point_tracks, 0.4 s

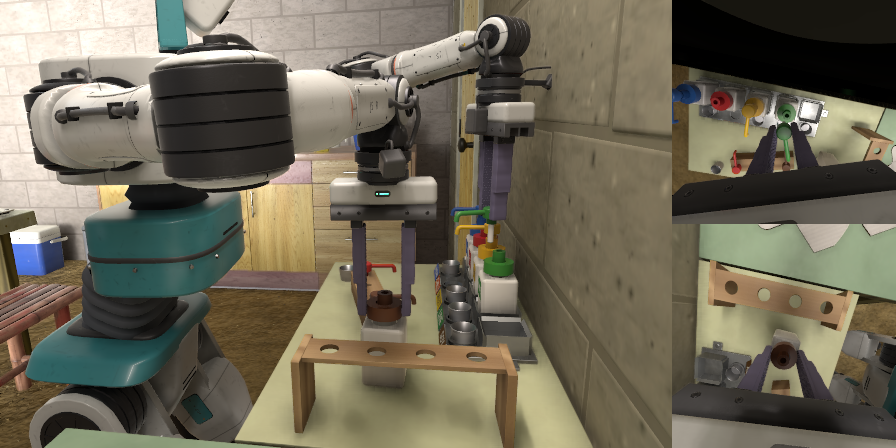R 64 106 641, 3 97 23, -99 0 12, 45. L 249 -22 775, 2 97 23, 17 22 -96, 26. Base. Camera 359, -3 -97 -23
0: (382.3, 214.3, 0.614)
1: (408.2, 303.7, 0.637)
2: (358.5, 302.8, 0.645)
10: (495.8, 132.7, 0.748)
11: (498.5, 212.1, 0.753)
12: (484.6, 206.5, 0.797)
base: (0.000, 0.000, 0.000)

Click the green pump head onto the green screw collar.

0: (382.3, 215.9, 0.614)
1: (413.1, 305.2, 0.637)
2: (353.6, 304.1, 0.647)
10: (504.2, 131.8, 0.742)
11: (501.4, 210.3, 0.759)
12: (499.4, 207.7, 0.778)
